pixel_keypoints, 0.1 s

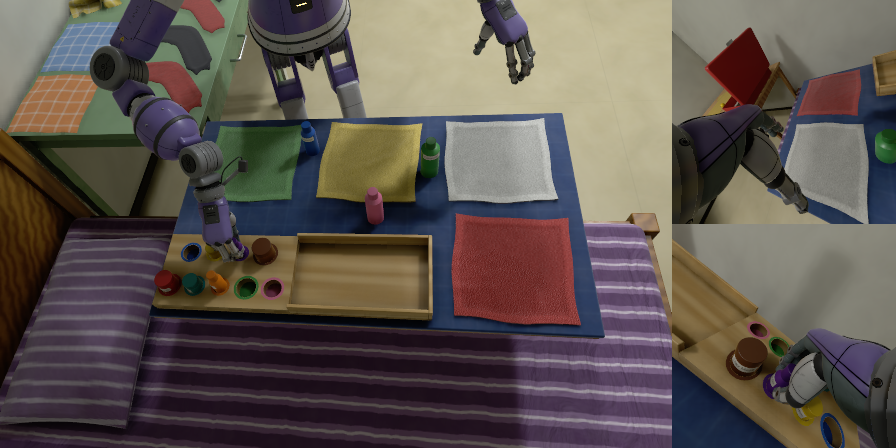R -231 55 1102, 17 55 82, 4 83 -56, 20, tips 14 29 124, 24 64 126, 7 63 125, -10 43 56. L 348 -347 1029, 13 51 85, -57 -67 48, 96, tips 15 12 123, 21 -106 124, 4 -106 125, -13 -107 122. Base. Camera 992, -13 -50 -85

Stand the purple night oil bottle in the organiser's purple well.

R381491501401525499399543503t500499500i500500500m500500500r500500500 B500500500
